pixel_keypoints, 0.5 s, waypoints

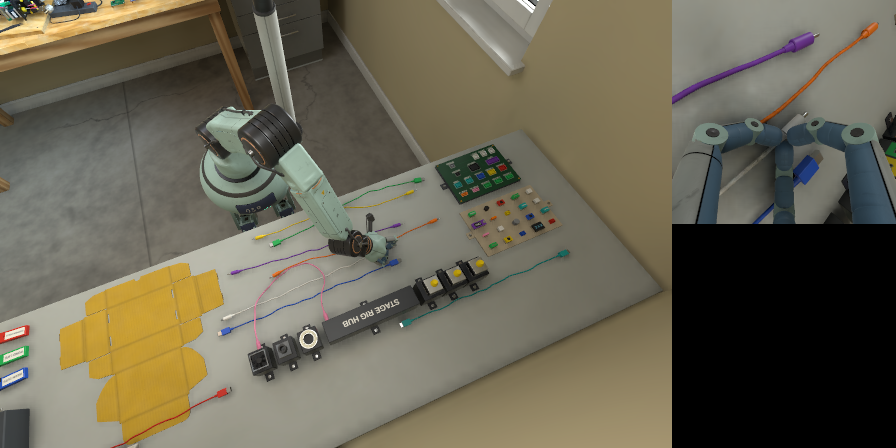R 170 83 1079, 57 13 81, 70 43 -56, 6, tips 0 -11 133, 10 6 132, -9 5 133. Base. Camera 1019, -4 -44 -90

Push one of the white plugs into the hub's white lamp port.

R532531500547534498552537503t500506497i492495495m507496495 B500500500
